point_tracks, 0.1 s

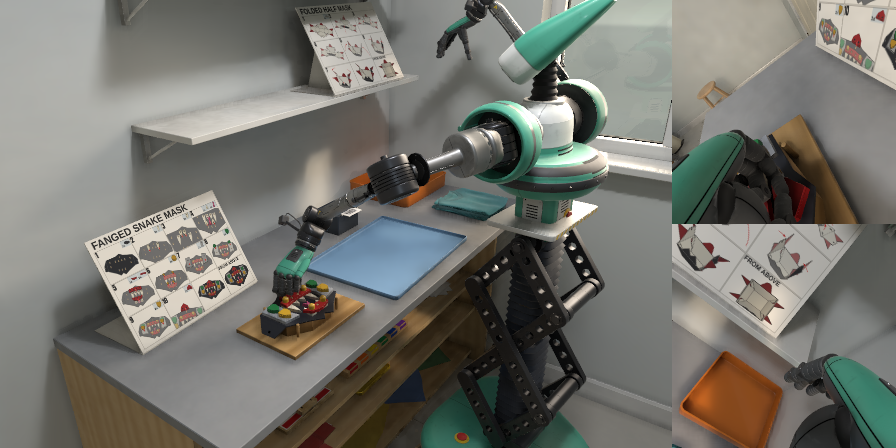R 414 -590 1980, 2 92 40, -78 -23 58, 96, tips 15 -12 123, 21 106 124, 4 106 125, -13 107 122, -28 104 102. L -132 191 1502, -5 92 38, 57 -28 77, 0, tips 17 -40 105, 19 -52 107, 6 -43 74, -10 -40 66, -22 -39 59. Base. Camera 827, -2 -92 -40
0: (455.3, 18.3, 1.932)
1: (468.3, 55.7, 1.946)
2: (438.5, 53.6, 2.013)
3: (0.015, -0.012, 0.123)
4: (0.021, 0.106, 0.124)
5: (0.004, 0.106, 0.125)
6: (-0.013, 0.107, 0.122)
7: (-0.028, 0.104, 0.102)
10: (286.4, 254.2, 1.457)
11: (287.8, 293.6, 1.510)
12: (283.0, 296.4, 1.494)
13: (0.017, -0.040, 0.105)
14: (0.019, -0.052, 0.107)
15: (0.006, -0.043, 0.074)
16: (-0.010, -0.040, 0.066)
17: (-0.022, -0.039, 0.059)
base: (0.000, 0.000, 0.000)

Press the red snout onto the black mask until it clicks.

0: (454.2, 18.2, 1.931)
1: (467.3, 55.6, 1.945)
2: (437.5, 53.6, 2.013)
10: (285.8, 251.3, 1.452)
11: (289.1, 290.2, 1.509)
12: (281.6, 294.6, 1.485)
13: (0.017, -0.025, 0.107)
14: (0.017, -0.069, 0.107)
15: (0.006, -0.043, 0.075)
